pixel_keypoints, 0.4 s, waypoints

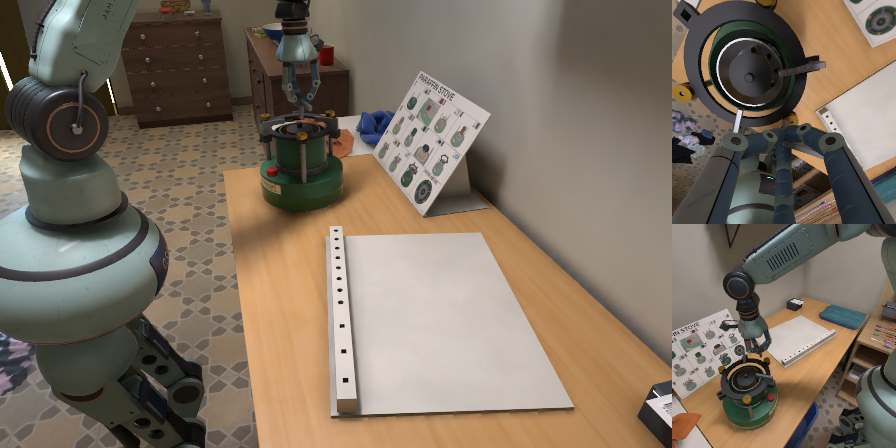R -87 -300 1147, 4 89 45, 44 39 -81, 1, tips 0 -7 144, 8 4 145, -9 5 145. Base. Camera 644, -1 -85 -53

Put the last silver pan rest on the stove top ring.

R454204609457274610458277595t500517489i469489476m530485475 B500500500
